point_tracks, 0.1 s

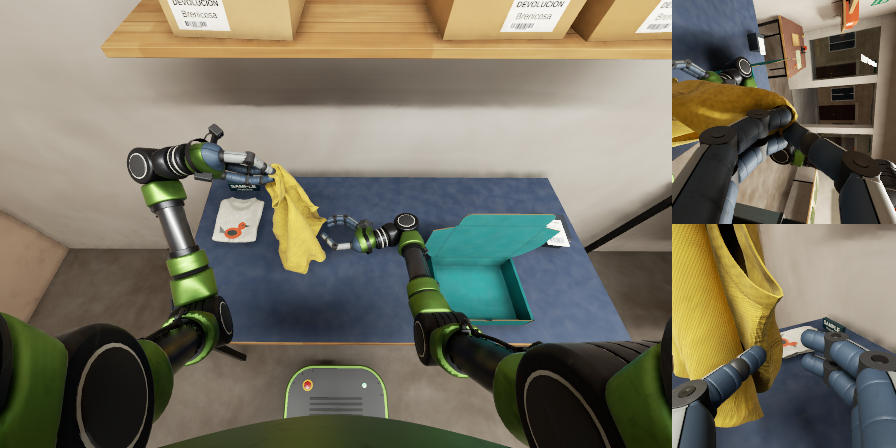R -24 16 858, -93 -25 26, 35 -79 50, 29, tips 0 -24 145, 12 23 147, -12 22 147. L -141 -108 578, 95 14 28, 31 -27 -91, 0, tips 0 7 144, 12 -3 146, -12 -3 146. Base. Head 0 58. Camera 980, 0 -53 -85
0: (364.8, 238.5, 0.827)
1: (324.4, 234.8, 0.845)
2: (330.1, 222.0, 0.870)
3: (0.000, -0.024, 0.145)
4: (0.012, 0.023, 0.147)
5: (-0.012, 0.022, 0.147)
10: (204.4, 159.2, 0.544)
11: (267.4, 168.9, 0.569)
12: (266.5, 173.2, 0.587)
13: (0.000, 0.007, 0.144)
14: (0.012, -0.003, 0.146)
15: (-0.012, -0.003, 0.146)
base: (0.000, 0.000, 0.000)
head: (0.002, 1.012)

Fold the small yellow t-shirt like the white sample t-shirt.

0: (360.6, 238.3, 0.828)
1: (320.0, 235.2, 0.845)
2: (326.5, 221.2, 0.872)
3: (0.000, -0.026, 0.145)
4: (0.012, 0.025, 0.147)
5: (-0.012, 0.025, 0.147)
10: (204.3, 159.2, 0.544)
11: (267.3, 168.9, 0.569)
12: (266.5, 173.2, 0.587)
13: (0.000, -0.023, 0.123)
14: (0.012, 0.023, 0.130)
15: (-0.012, 0.023, 0.130)
